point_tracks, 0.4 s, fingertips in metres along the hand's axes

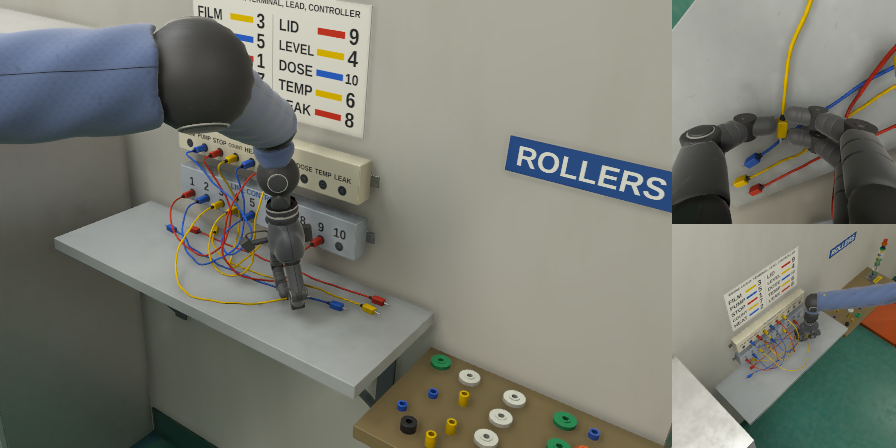R -84 145 1284, 7 88 47, -28 -44 86, 9, tips 0 -19 159, 15 10 160, -15 15 161. Base. Camera 697, 5 -90 -43
0: (285.6, 244.1, 1.228)
1: (293.8, 301.1, 1.272)
2: (290.4, 293.1, 1.297)
3 thumb: (0.000, -0.019, 0.159)
4 index: (0.015, 0.010, 0.160)
5 middle: (-0.015, 0.015, 0.161)
base: (0.000, 0.000, 0.000)

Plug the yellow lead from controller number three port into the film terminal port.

0: (285.7, 244.1, 1.228)
1: (293.3, 299.8, 1.276)
2: (291.0, 294.3, 1.293)
3 thumb: (0.000, -0.015, 0.157)
4 index: (0.015, 0.005, 0.159)
5 middle: (-0.015, 0.012, 0.159)
